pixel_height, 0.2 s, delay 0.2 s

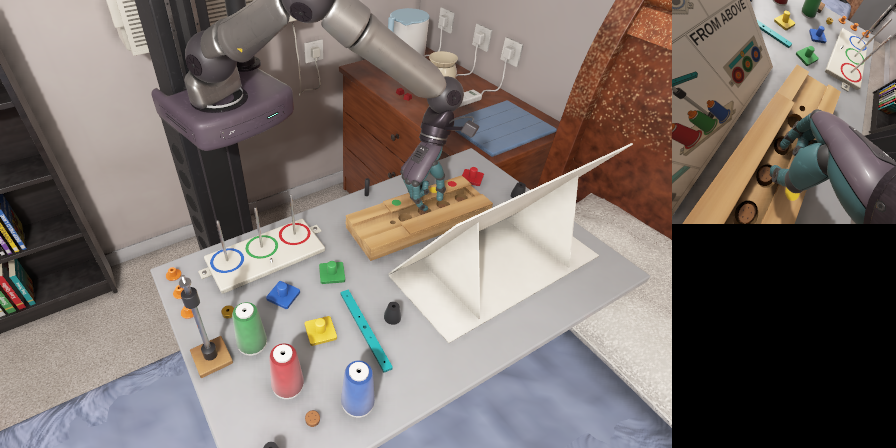R 211 704 828, 35 93 -8, -82 27 -50, 16, tips 15 25 124, 15 69 125, 6 43 74, -9 40 66, -21 39 60. Base. Camera 754, -1 68 73, 100 1 0

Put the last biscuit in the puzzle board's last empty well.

R426199091500493504507t500495500i500505500m500500500r500500500l500500500
